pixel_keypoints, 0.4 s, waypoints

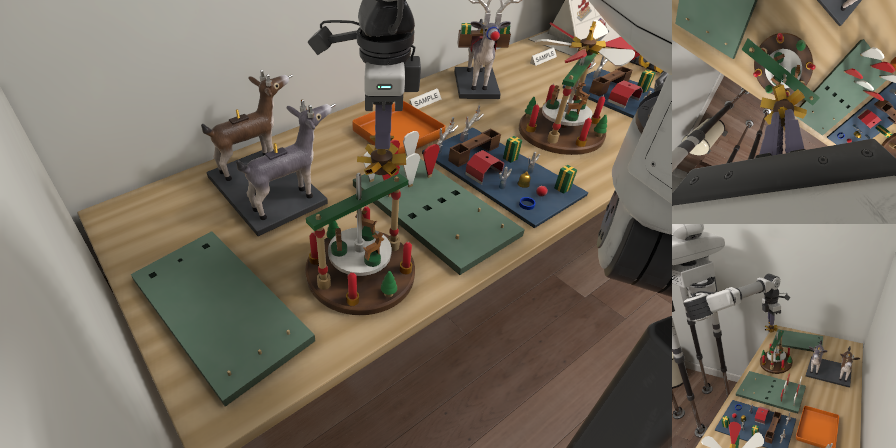R 66 -123 697, 4 73 68, 8 -68 73, 6. Base. Camera 679, -4 -74 -67

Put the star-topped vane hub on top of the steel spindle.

R538257498536384501537372495 B500500500
